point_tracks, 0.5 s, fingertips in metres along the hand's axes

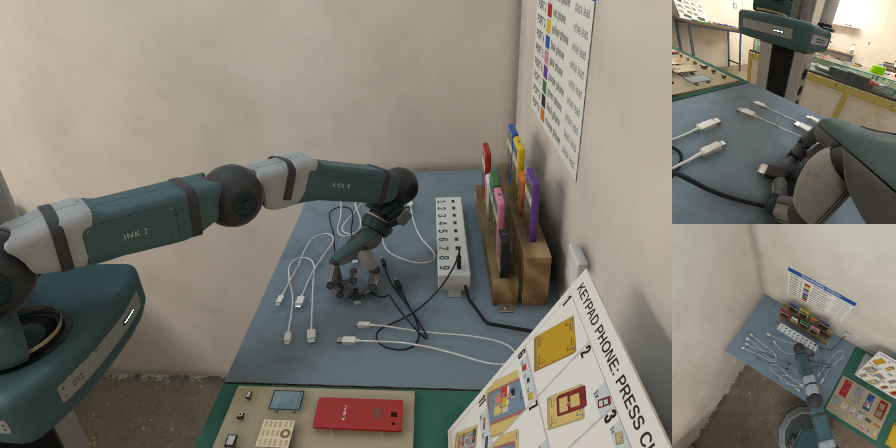R 37 145 1035, 13 99 -1, -99 13 -1, 3, tips 18 33 106, 18 58 108, 6 44 66. Base. Camera 606, -11 -88 -46
0: (346.3, 236.5, 1.036)
1: (360.0, 297.5, 1.035)
2: (348.2, 299.1, 1.035)
3 thumb: (0.018, 0.033, 0.106)
4 index: (0.018, 0.058, 0.108)
5 middle: (0.006, 0.044, 0.066)
base: (0.000, 0.000, 0.000)

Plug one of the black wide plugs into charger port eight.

0: (346.1, 238.2, 1.033)
1: (359.2, 299.6, 1.032)
2: (348.3, 301.0, 1.031)
3 thumb: (0.018, 0.033, 0.105)
4 index: (0.019, 0.055, 0.107)
5 middle: (0.006, 0.043, 0.070)
base: (0.000, 0.000, -0.001)
